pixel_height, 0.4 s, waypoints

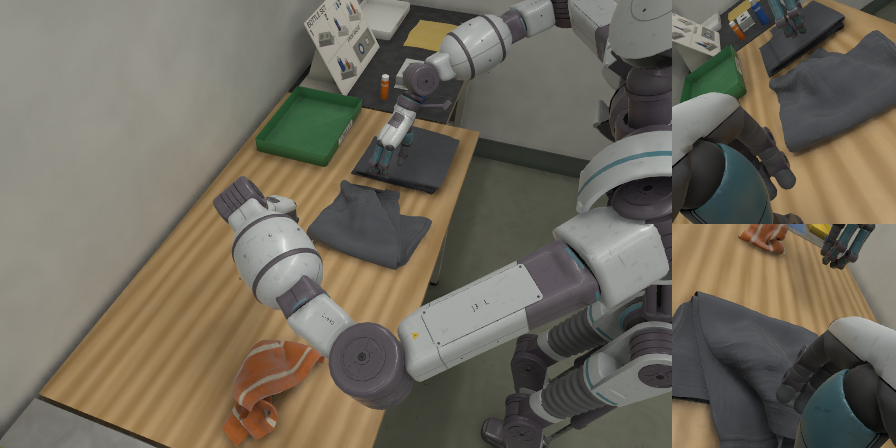R 158 1014 1271, 0 100 1, -71 0 -70, 50, tips 21 23 153, 30 93 154, 6 94 154. L -132 989 950, 0 100 1, -36 1 -93, 25, tips 21 -36 153, 30 -81 154, 6 -81 155. Base. Camera 1136, 0 70 71, 100 0 0

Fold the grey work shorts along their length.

R385171106500557501501t500500500i500500500m500500500 L281241147t500500500i500500500m500500500 B500500500
